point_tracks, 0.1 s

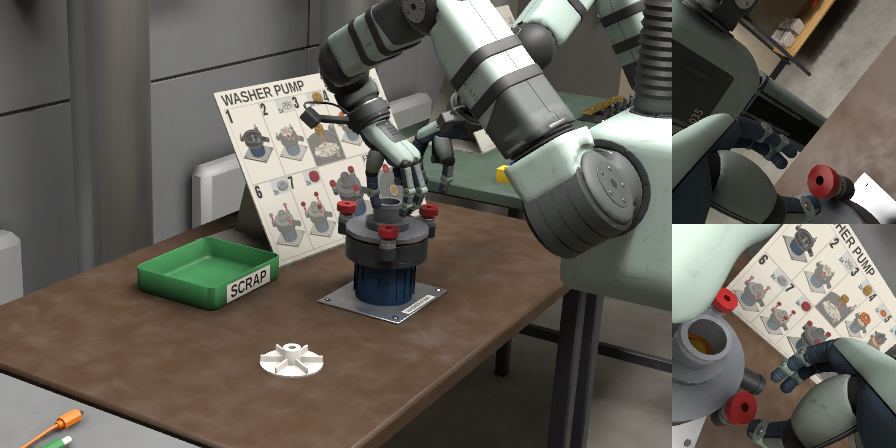R 145 -64 1689, -4 95 32, -61 -28 75, 36, tips 13 15 104, 20 64 105, 5 64 105, -8 34 55. L 79 -28 1591, -3 95 31, -81 -20 55, 37, tips 13 -15 105, 20 -64 106, 5 -64 105, -8 -34 55. Base. Camera 643, 3 -95 -32
0: (436.1, 102.7, 1.651)
1: (443.7, 185.4, 1.668)
2: (418.6, 176.2, 1.710)
3: (0.013, 0.015, 0.104)
4: (0.020, 0.064, 0.105)
5: (0.005, 0.064, 0.105)
6: (-0.008, 0.034, 0.055)
10: (394.1, 120.7, 1.554)
11: (373.7, 199.6, 1.606)
12: (407.2, 207.3, 1.575)
13: (0.013, -0.015, 0.105)
14: (0.020, -0.064, 0.106)
15: (0.005, -0.064, 0.105)
16: (-0.008, -0.034, 0.055)
base: (0.000, 0.000, 0.000)

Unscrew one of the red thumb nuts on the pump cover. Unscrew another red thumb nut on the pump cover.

0: (434.3, 120.9, 1.655)
1: (441.2, 203.0, 1.674)
2: (417.3, 193.6, 1.714)
3: (0.013, 0.017, 0.104)
4: (0.020, 0.062, 0.105)
5: (0.005, 0.062, 0.105)
6: (-0.009, 0.034, 0.056)
10: (391.6, 137.1, 1.557)
11: (372.2, 215.4, 1.609)
12: (403.9, 223.2, 1.579)
13: (0.013, -0.017, 0.105)
14: (0.020, -0.061, 0.106)
15: (0.005, -0.062, 0.105)
16: (-0.009, -0.034, 0.056)
